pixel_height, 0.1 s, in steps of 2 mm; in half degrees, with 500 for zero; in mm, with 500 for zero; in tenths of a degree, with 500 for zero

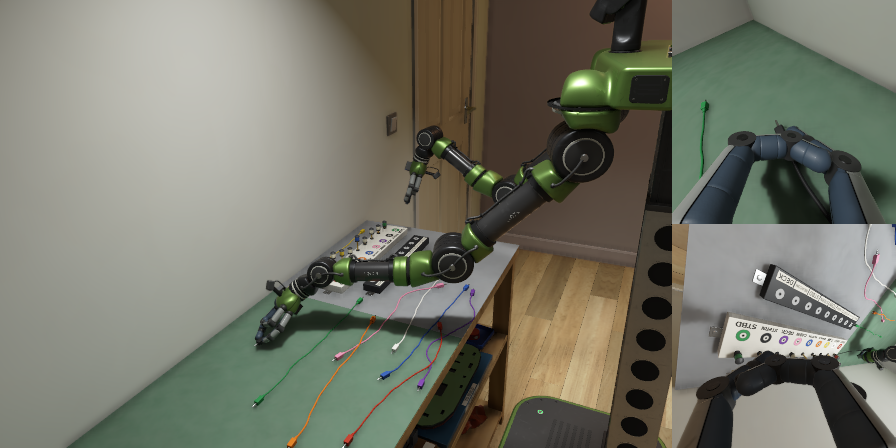R 221 669 1792, -35 83 -43, 5 -45 -89, 0, tips 0 -18 145, 12 -22 98, -12 20 147. L -251 791 1160, -61 50 -61, -51 34 79, 0, tips 0 10 146, 12 21 97, -12 -10 144. Base. Camera 1624, -3 39 92, 100 7 0

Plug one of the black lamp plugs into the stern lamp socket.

R408198478500500500501t500500500i500500500m500500500 L261331422500500500500t500491496i500500500m500518491 B500500500
